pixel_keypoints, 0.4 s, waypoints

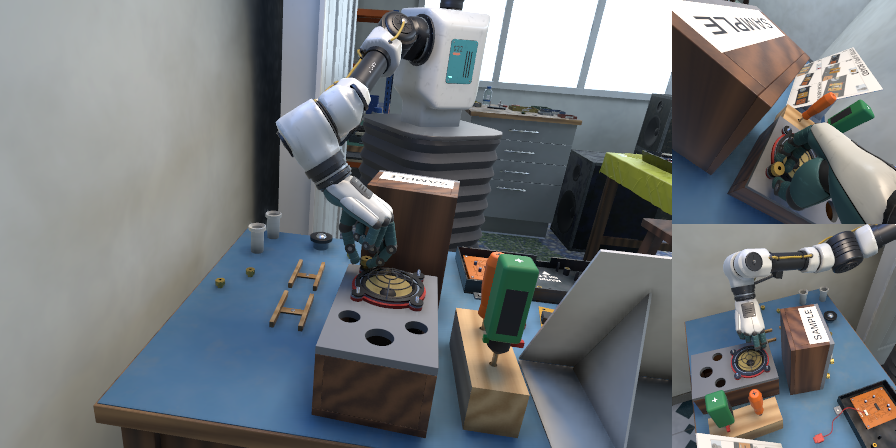R 46 55 742, -7 93 37, 97 14 -19, 14, tips 14 33 123, 24 65 126, 6 60 123, -9 43 56, -22 42 51. Base. Camera 456, 7 -93 -36

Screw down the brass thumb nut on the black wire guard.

R533443502518546500535550504t500500500i500497499m500500500r500500500l500500500 B500500500
